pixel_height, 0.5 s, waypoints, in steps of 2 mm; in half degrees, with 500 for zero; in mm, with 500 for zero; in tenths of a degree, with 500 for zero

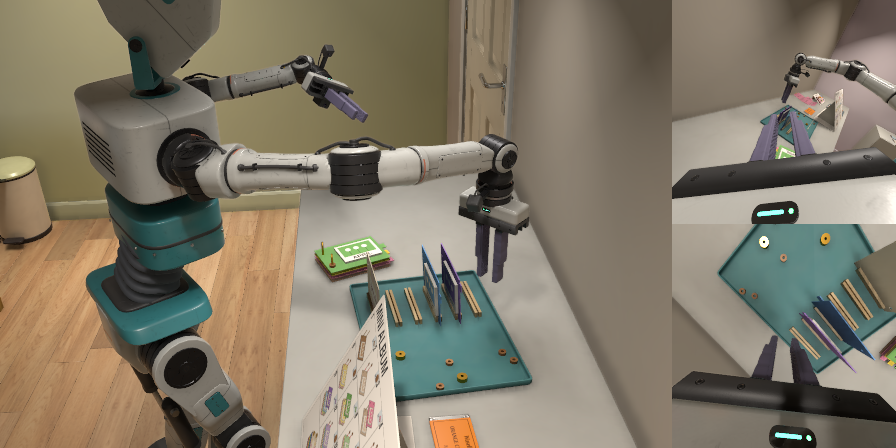R 262 819 1242, 0 100 0, -71 0 70, 25. L 16 642 1693, 51 20 -84, -69 -48 -54, 22. Base. Camera 1761, -3 49 87, 100 6 0

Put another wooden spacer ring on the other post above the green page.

R515328441500565500500 L356114559 B500500500
